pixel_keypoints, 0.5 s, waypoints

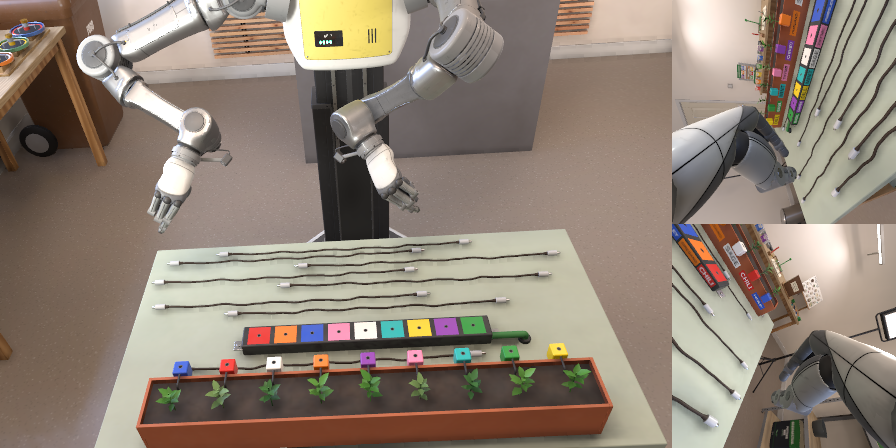R -389 -1 1322, -44 77 45, -2 50 -87, 8, tips 16 33 135, 16 68 136, 7 47 81, -11 44 71. L 177 -49 1329, 75 50 44, -1 -65 76, 8, tips 16 -33 134, 16 -68 135, 7 -47 80, -11 -43 71. Base. Camera 995, -6 -76 -65

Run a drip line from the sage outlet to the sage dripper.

R357441515331481518328495516t500500500i500501500m499500500r500500501 L538425500575460502576475498t500500499i500499500m499500500r500500500 B500500500
